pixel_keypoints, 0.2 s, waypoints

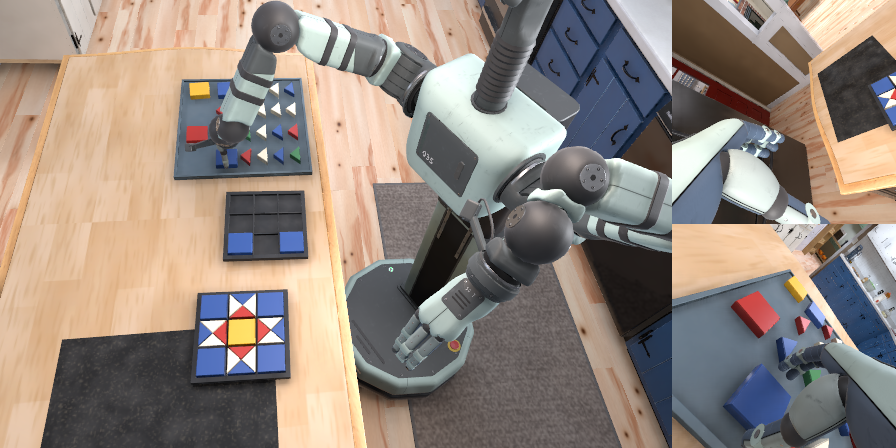R -290 -188 1293, -9 57 82, -14 -82 55, 67, tips 13 -1 105, 20 79 105, 5 79 105, -8 34 55. L 124 142 655, -7 56 82, 82 -44 37, 81, tips 13 10 103, 18 -89 104, 3 -89 105, -11 -90 102. Base. Camera 1021, 8 -56 -82

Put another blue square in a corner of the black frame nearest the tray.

R386346505391416503391376507t500499500i500500500m500500500r500500500 L618590493620626494564684492 B500500500
